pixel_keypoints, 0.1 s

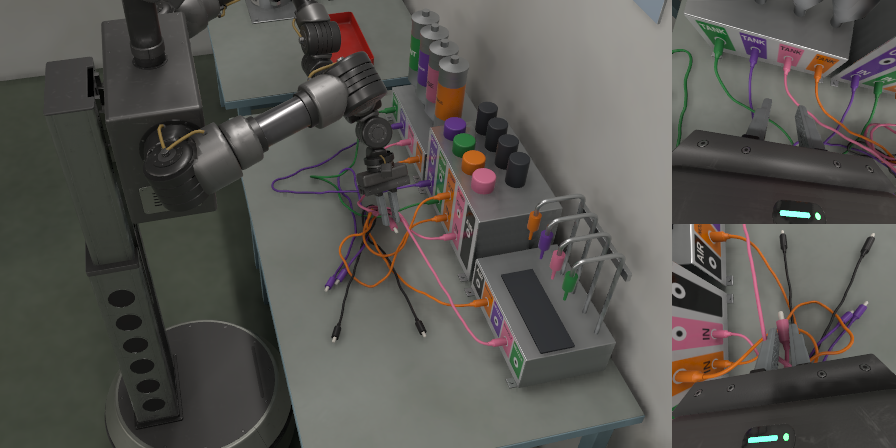R 127 -12 1834, 20 94 26, -92 28 -28, 15. L 74 -282 2075, 56 49 67, 23 68 -69, 34. Base. Camera 1420, -1 -71 -70

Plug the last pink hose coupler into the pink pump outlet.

R543414495562481497556487498 L502298500 B500500500
